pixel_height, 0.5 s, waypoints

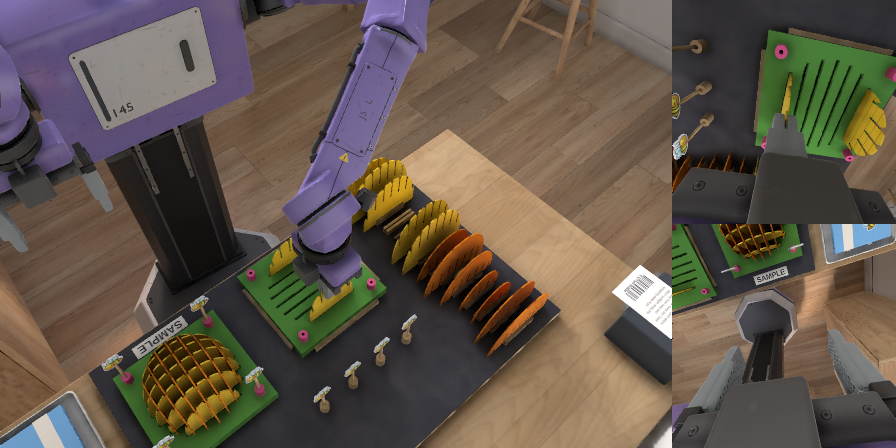R -337 545 387, 0 100 0, -83 0 -56, 94. L -17 745 399, 3 100 2, -64 0 77, 1. Base. Camera 847, -1 82 57, 100 1 0

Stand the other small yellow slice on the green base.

R060217302 L330286094498500503499 B501500500
